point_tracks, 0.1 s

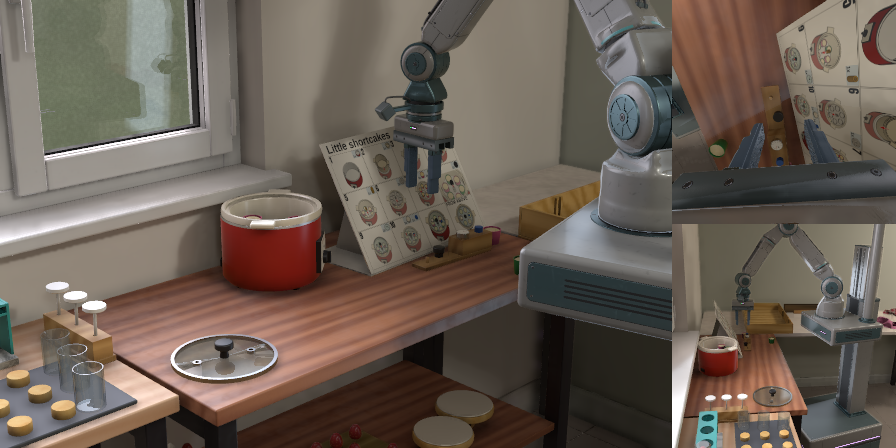R 157 -74 1896, 0 95 30, -62 -24 75, 47. Base. Camera 1343, -1 -95 -31
0: (422.8, 117.8, 1.860)
1: (433.8, 186.5, 1.871)
2: (408.7, 178.8, 1.921)
base: (0.000, 0.000, 0.000)

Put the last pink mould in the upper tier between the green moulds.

0: (444.8, 128.0, 1.894)
1: (456.7, 195.1, 1.906)
2: (430.1, 187.9, 1.954)
